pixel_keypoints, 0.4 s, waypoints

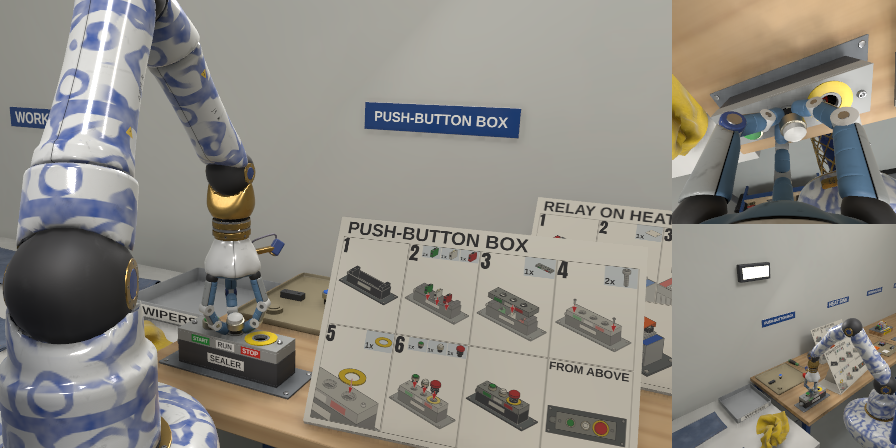R -166 164 993, -2 97 24, 24 23 -94, 14, tips 0 -8 143, 19 7 144, -15 5 144. Base. Camera 468, 3 -97 -23

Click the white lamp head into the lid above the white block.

R398542496398645489399652502t500515492i476490488m523491486 B500500500
